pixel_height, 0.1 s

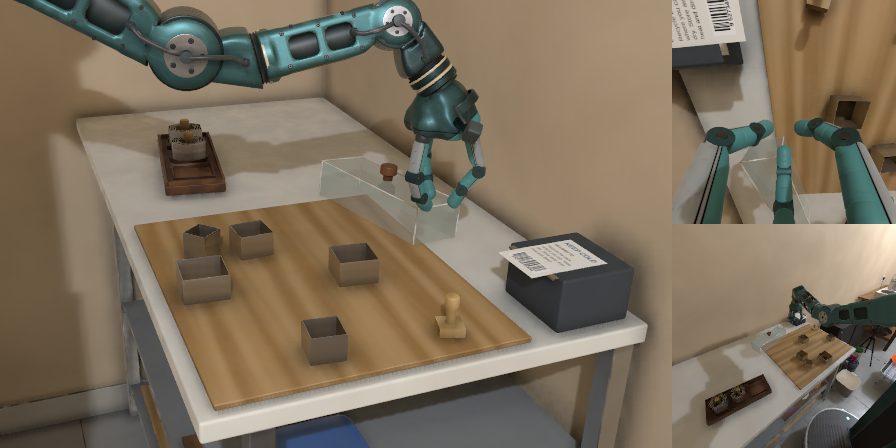R 148 423 1059, 1 100 1, -98 1 22, 29, tips 0 -23 153, 20 11 152, -20 12 152. Camera 541, 1 40 91, 100 -2 0

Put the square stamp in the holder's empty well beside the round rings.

R446210119500505500501t500500500i500500501m499500500
